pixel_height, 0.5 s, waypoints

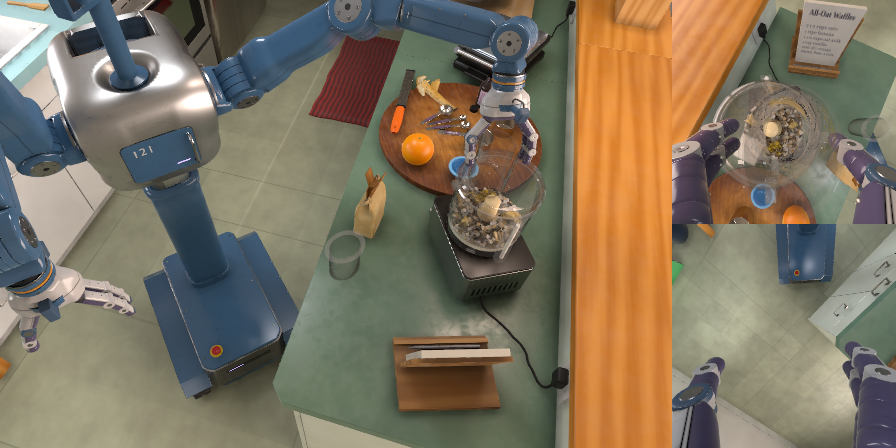R -407 723 321, 0 100 0, 88 0 47, 126, tips 0 -75 146, 12 74 147, -12 74 147. L 335 731 693, 6 93 -36, -99 2 -11, 97, tips 0 58 145, 12 -56 147, -12 -57 147. Camera 1101, 0 81 58, 100 0 0

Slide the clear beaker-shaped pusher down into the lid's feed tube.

R079323378500500500500 L502133438492497498522t500515500i500485500m500486500
